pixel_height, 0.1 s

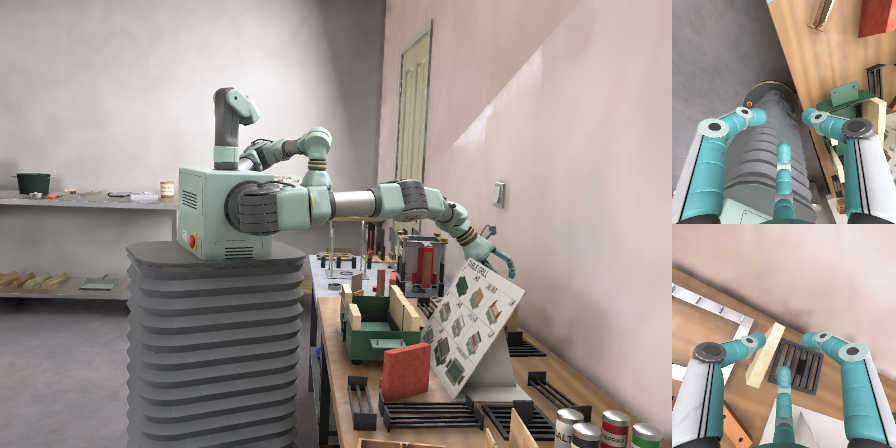R 496 346 1659, 67 74 3, 5 0 -100, 47, tips 0 -32 147, 27 16 147, -27 16 146. L -58 207 1836, 0 100 0, 97 0 23, 47, tips 0 32 147, 27 -15 146, -27 -16 146. Base. Camera 517, 1 12 99, 100 -4 0

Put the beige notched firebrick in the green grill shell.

R500283157500500500501i500500500m499500500 L314216310500500500501t500500500i500500500m500500500 B500500500
